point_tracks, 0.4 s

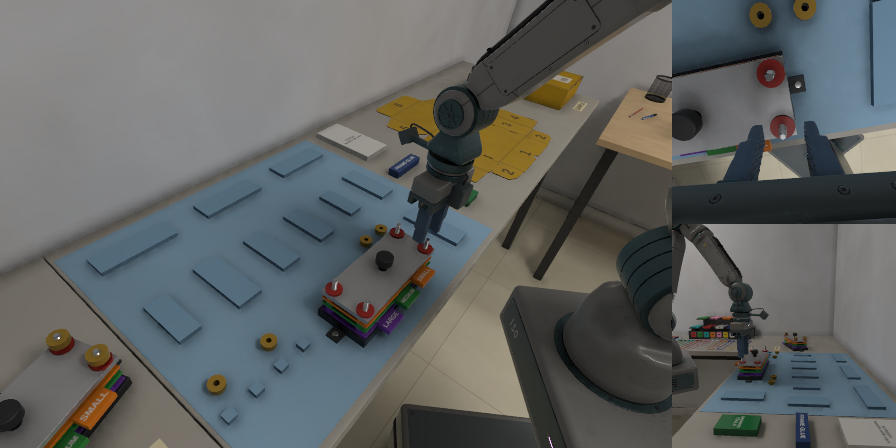R 160 11 701, -10 77 63, 70 -40 59, 38. Base. Camera 543, 9 -77 -63
0: (445.0, 170.7, 0.625)
1: (416.9, 235.9, 0.684)
2: (435.6, 222.6, 0.718)
base: (0.000, 0.000, 0.000)

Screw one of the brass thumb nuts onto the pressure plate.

0: (409.3, 143.5, 0.683)
1: (387.0, 205.9, 0.742)
2: (405.9, 194.8, 0.775)
